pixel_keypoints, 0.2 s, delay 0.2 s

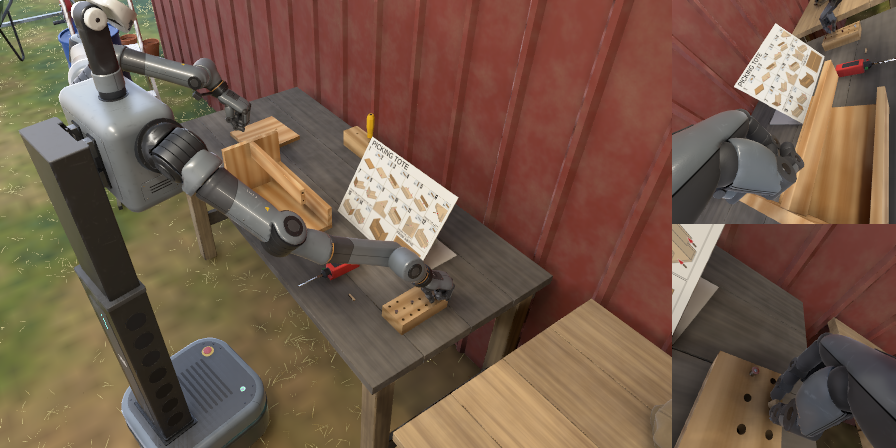R 290 215 1582, 5 74 67, 95 -24 19, 0, tips 16 37 123, 24 55 124, 6 44 68, -13 40 60. L -327 -324 1851, 1 76 65, -98 -12 15, 0, tips 38 -64 102, 25 -43 66, 6 -40 65, -13 -37 59. Base. Camera 2048, -1 -76 -66

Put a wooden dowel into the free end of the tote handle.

R601564497593608497603604498t501506498i500494498m500501496r500501498 Lt499499500i500501500m500500500r500500501 B500500500
